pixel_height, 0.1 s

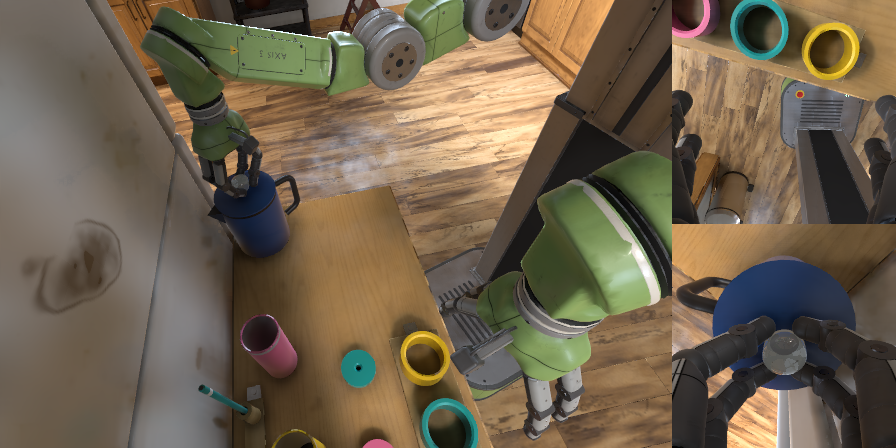R -223 450 451, -1 100 0, -57 -1 -82, 11, tips 19 -13 146, 18 14 146, -18 12 146, -18 -13 146. L 154 429 116, 0 100 0, -43 0 90, 126, tips 18 74 147, 18 -74 147, -18 -74 147, -18 74 147. Base. Camera 630, -7 80 60, 100 9 0

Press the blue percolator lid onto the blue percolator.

R240181180500500500555t499471500i500529500m500532500r500469500 L497355201 B500500500
